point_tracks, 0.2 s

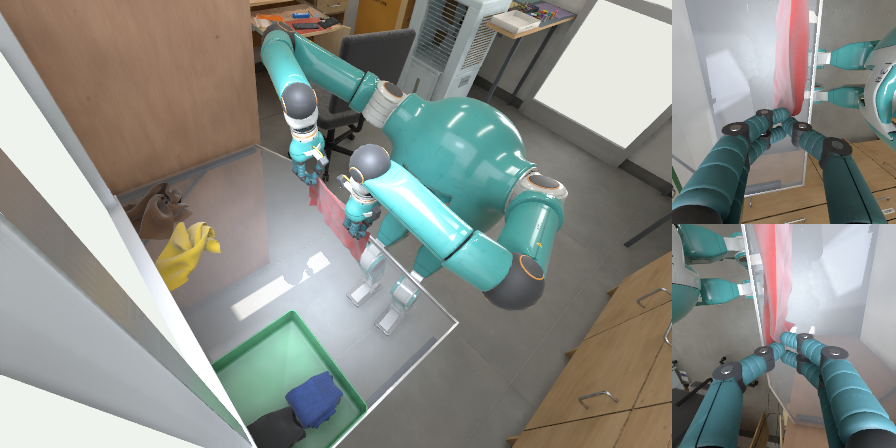R -63 -126 857, 5 54 84, -79 53 -29, 0, tips 0 -8 145, 12 4 147, -12 3 146. L 61 11 769, 1 49 87, 80 -52 29, 0, tips 0 6 146, 12 -3 147, -12 -4 146. Base. Camera 1574, 12 -61 -78
0: (305.6, 142.1, 0.757)
1: (314.4, 174.0, 0.860)
2: (308.3, 177.7, 0.854)
3: (0.000, -0.008, 0.145)
4: (0.012, 0.004, 0.147)
5: (-0.012, 0.003, 0.146)
10: (364.1, 199.9, 0.665)
11: (363.7, 225.3, 0.772)
12: (357.2, 229.7, 0.766)
13: (0.000, 0.006, 0.146)
14: (0.012, -0.003, 0.147)
15: (-0.012, -0.004, 0.146)
base: (0.000, 0.000, 0.000)

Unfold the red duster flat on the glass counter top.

0: (311.6, 136.7, 0.758)
1: (322.1, 167.8, 0.863)
2: (316.1, 171.8, 0.858)
3: (0.000, 0.014, 0.133)
4: (0.012, -0.015, 0.137)
5: (-0.012, -0.012, 0.138)
10: (372.9, 194.1, 0.666)
11: (373.2, 217.7, 0.776)
12: (366.8, 222.3, 0.771)
13: (0.000, -0.019, 0.131)
14: (0.012, 0.017, 0.137)
15: (-0.012, 0.013, 0.137)
